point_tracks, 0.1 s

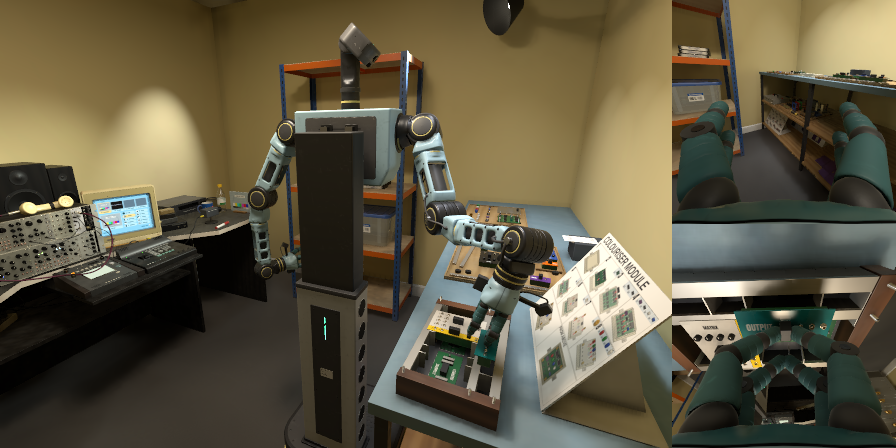R 313 236 737, -23 89 39, -50 23 -83, 5, tips 18 -9 130, 19 13 130, -19 6 130, -19 -4 130. L -109 135 1505, 85 -25 46, 51 20 -84, 112, tips 19 66 131, 19 -66 131, -19 -66 131, -19 66 131. Base. Camera 1401, -2 -96 -28
0: (503.1, 286.4, 0.690)
1: (480.5, 328.8, 0.748)
2: (478.7, 334.7, 0.727)
3: (0.018, -0.009, 0.130)
4: (0.019, 0.013, 0.130)
5: (-0.019, 0.006, 0.130)
6: (-0.019, -0.004, 0.130)
10: (285.5, 261.7, 1.450)
11: (317.3, 257.6, 1.450)
12: (303.9, 249.5, 1.560)
13: (0.019, 0.066, 0.131)
14: (0.019, -0.066, 0.131)
15: (-0.019, -0.066, 0.131)
16: (-0.019, 0.066, 0.131)
base: (0.000, 0.000, 0.000)

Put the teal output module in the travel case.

0: (501.7, 291.2, 0.692)
1: (479.6, 334.2, 0.746)
2: (478.2, 338.9, 0.729)
3: (0.018, 0.010, 0.120)
4: (0.019, -0.020, 0.110)
5: (-0.019, -0.025, 0.109)
6: (-0.019, 0.025, 0.108)
10: (285.6, 261.7, 1.451)
11: (317.4, 257.6, 1.451)
12: (304.0, 249.5, 1.561)
